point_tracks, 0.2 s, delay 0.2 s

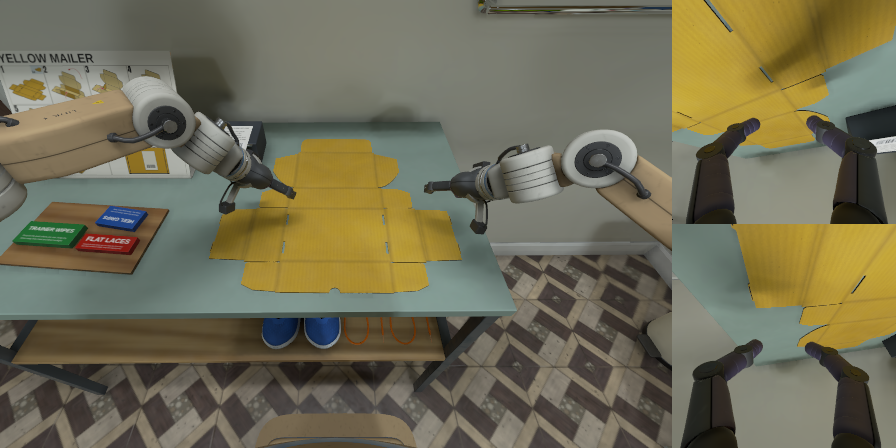R 240 -70 658, -15 0 99, -98 -11 -15, 49, tips 0 -33 146, 0 33 147. L -135 -77 664, 25 17 95, -89 -34 29, 54, tips 0 35 146, 0 -36 147. Base. Head 0 50. Camera 548, 0 -64 -77
0: (479.0, 184.3, 0.539)
1: (459.5, 193.1, 0.663)
2: (430.0, 189.1, 0.653)
3: (0.000, -0.033, 0.146)
4: (0.000, 0.033, 0.147)
10: (244.7, 169.7, 0.549)
11: (259.9, 183.0, 0.674)
12: (288.0, 193.3, 0.653)
13: (0.000, 0.035, 0.146)
14: (0.000, -0.036, 0.147)
base: (0.000, 0.000, 0.000)
head: (-0.002, 0.873)

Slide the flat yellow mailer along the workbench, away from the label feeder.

0: (438.3, 174.2, 0.576)
1: (428.7, 186.5, 0.699)
2: (399.9, 183.0, 0.691)
3: (0.000, -0.033, 0.147)
10: (238.4, 171.3, 0.580)
11: (248.2, 184.6, 0.704)
12: (277.0, 183.6, 0.693)
14: (0.000, -0.033, 0.146)
